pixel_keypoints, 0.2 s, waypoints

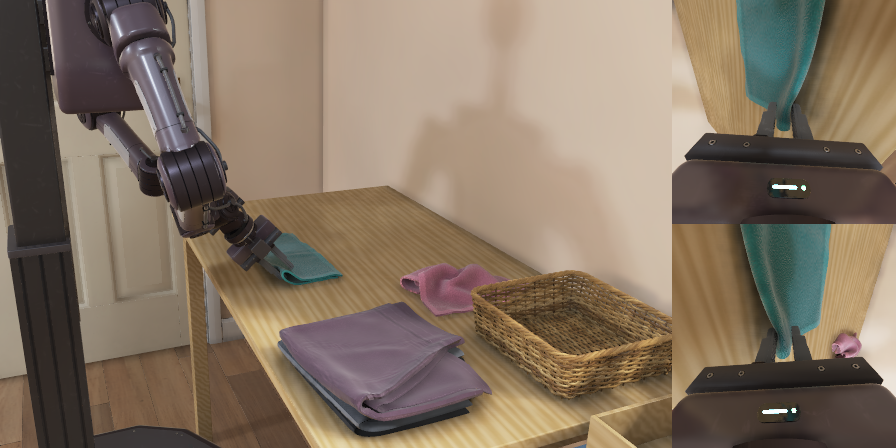R -116 98 1524, 60 61 52, 67 -73 9, 21. L -222 27 1728, 59 62 51, -68 73 -9, 21. Base. Camera 623, 1 -95 -33

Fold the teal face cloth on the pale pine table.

R410516500439577500454553500 L377469500403526500417504500 B500500500
